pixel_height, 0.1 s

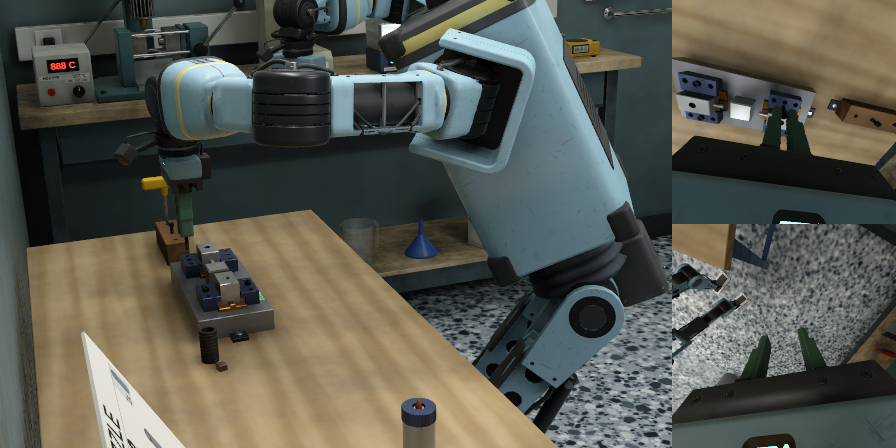R -89 422 1993, 0 100 1, -79 0 61, 39. L -253 479 1428, 0 100 0, -32 0 95, 9. Base. Camera 587, -1 32 95, 100 4 0

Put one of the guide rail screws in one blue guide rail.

L185228105500500500491 B500500500
